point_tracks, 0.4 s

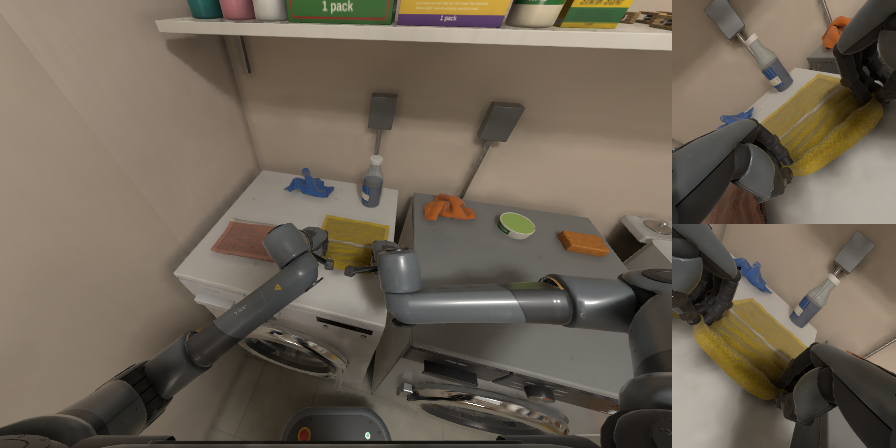R 114 123 624, 1 64 77, 14 -76 63, 0, tips 18 43 120, 25 59 124, 6 59 124, -13 56 121. L -49 93 653, 2 64 76, -29 73 -61, 0, tips 18 -44 120, 25 -59 124, 6 -59 123, -13 -55 121. Base. Head 0 46. Camera 1400, 0 -70 -72
0: (382.5, 242.5, 0.532)
1: (375.7, 270.5, 0.618)
2: (375.9, 264.1, 0.631)
3: (0.018, 0.043, 0.120)
4: (0.025, 0.059, 0.124)
5: (0.006, 0.059, 0.124)
6: (-0.013, 0.056, 0.121)
10: (314.5, 229.2, 0.562)
11: (316.9, 257.7, 0.647)
12: (319.3, 252.0, 0.659)
13: (0.018, -0.044, 0.120)
14: (0.025, -0.059, 0.124)
15: (0.006, -0.059, 0.123)
16: (-0.013, -0.055, 0.121)
base: (0.000, 0.000, 0.000)
head: (-0.001, 0.801)

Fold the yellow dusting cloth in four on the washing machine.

0: (382.8, 240.2, 0.533)
1: (376.0, 268.6, 0.619)
2: (376.2, 262.3, 0.632)
3: (0.021, 0.064, 0.110)
4: (0.024, 0.042, 0.117)
5: (0.006, 0.051, 0.120)
6: (-0.013, 0.054, 0.121)
10: (315.0, 226.7, 0.563)
11: (317.4, 255.5, 0.648)
12: (319.7, 250.0, 0.661)
13: (0.021, -0.066, 0.109)
14: (0.024, -0.041, 0.117)
15: (0.006, -0.049, 0.120)
16: (-0.013, -0.053, 0.121)
